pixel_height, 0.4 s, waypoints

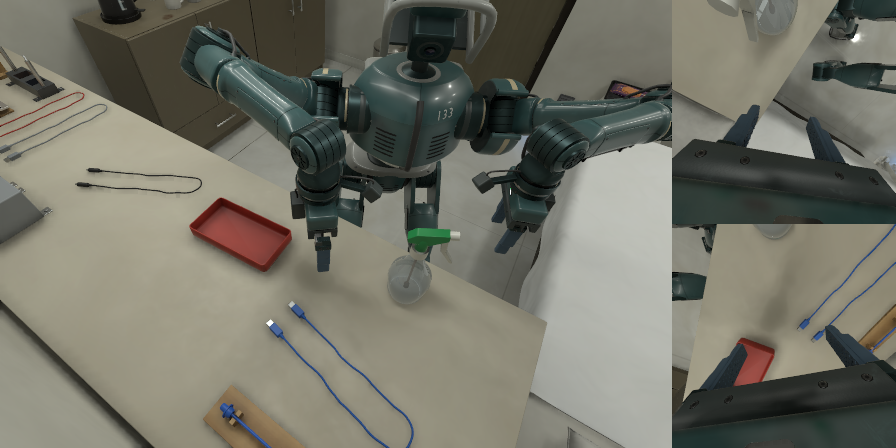R -15 507 379, 0 100 0, 14 0 -99, 110. L 336 518 410, 0 100 0, 21 0 98, 66. Base. Camera 704, 2 77 63, 100 -3 0

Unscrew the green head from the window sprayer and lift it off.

R329240181495514479500 L499231186 B500500500
